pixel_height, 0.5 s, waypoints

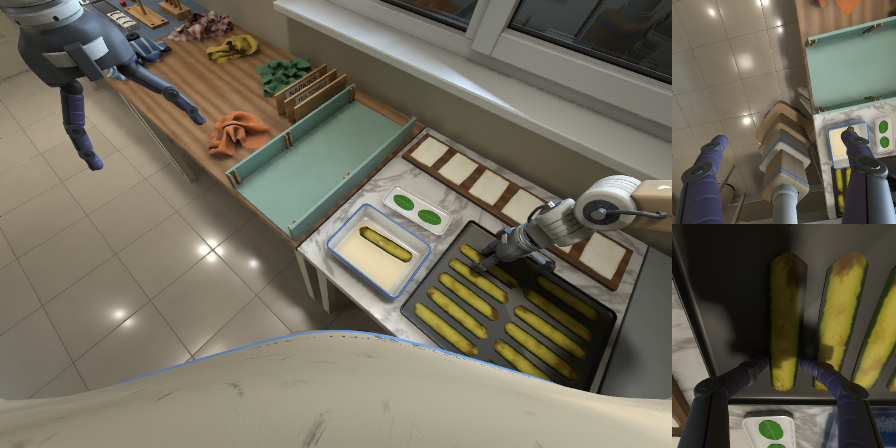R 382 643 266, -13 98 13, -70 0 -71, 36, tips 0 -27 146, 0 26 146. L -270 266 295, 0 100 0, 79 0 61, 126, tips 0 75 146, 0 -74 147. Base. Head 0 60. Camera 663, 0 87 50, 100 0 0

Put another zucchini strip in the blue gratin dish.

R481257019500500500486t500508500i500494500 L147136397 E500499
